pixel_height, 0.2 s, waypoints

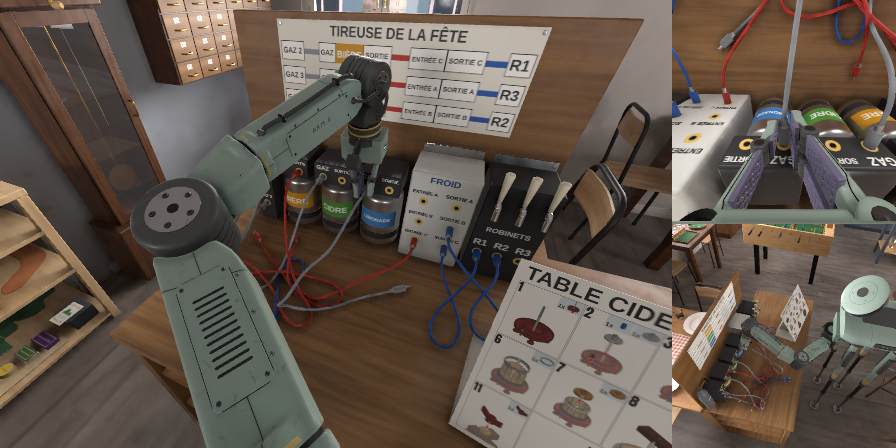R 67 357 578, 8 98 19, -93 0 37, 15. Base. Camera 564, 0 63 78, 100 0 0

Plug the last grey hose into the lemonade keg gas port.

R365184208500500500485 B500500500
